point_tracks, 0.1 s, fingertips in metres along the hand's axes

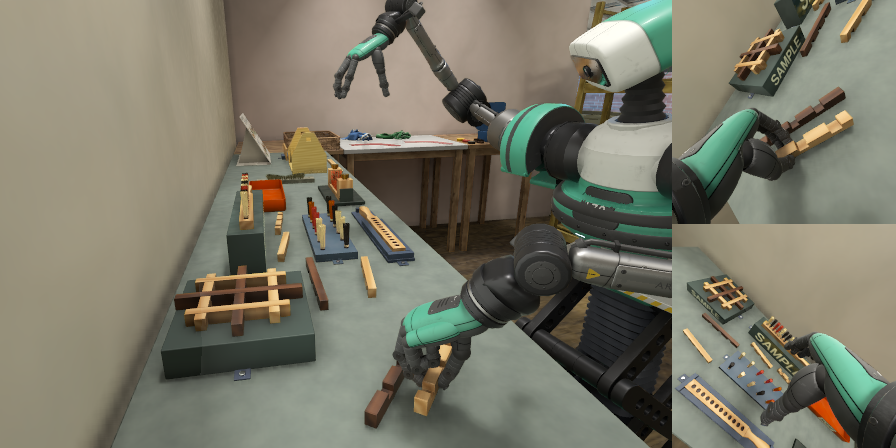R 70 -319 989, 2 95 31, -92 14 -36, 96, tips 15 -12 123, 21 106 124, 4 106 125, -13 107 122, -28 104 102. L 127 198 536, 3 94 34, 89 13 -44, 11, tips 15 -33 124, 23 -59 126, 6 -60 125, -10 -43 56, -22 -42 51. Base. Camera 396, -1 -95 -31
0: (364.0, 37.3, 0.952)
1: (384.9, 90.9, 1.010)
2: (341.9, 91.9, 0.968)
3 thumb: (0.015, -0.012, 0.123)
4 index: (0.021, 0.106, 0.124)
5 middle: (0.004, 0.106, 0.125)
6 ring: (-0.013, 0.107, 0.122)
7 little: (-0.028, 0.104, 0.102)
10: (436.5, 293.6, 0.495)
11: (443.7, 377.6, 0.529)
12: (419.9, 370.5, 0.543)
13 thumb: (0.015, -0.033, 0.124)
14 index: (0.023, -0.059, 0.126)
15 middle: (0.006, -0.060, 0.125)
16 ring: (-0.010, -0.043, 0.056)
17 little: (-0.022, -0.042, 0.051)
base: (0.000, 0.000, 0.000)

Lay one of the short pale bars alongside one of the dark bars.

0: (364.0, 37.3, 0.952)
1: (384.8, 90.8, 1.010)
2: (341.9, 91.9, 0.968)
10: (437.7, 298.6, 0.492)
11: (439.5, 380.1, 0.531)
12: (424.4, 375.5, 0.540)
13 thumb: (0.016, -0.047, 0.119)
14 index: (0.023, -0.052, 0.123)
15 middle: (0.006, -0.054, 0.122)
17 little: (-0.021, -0.041, 0.051)
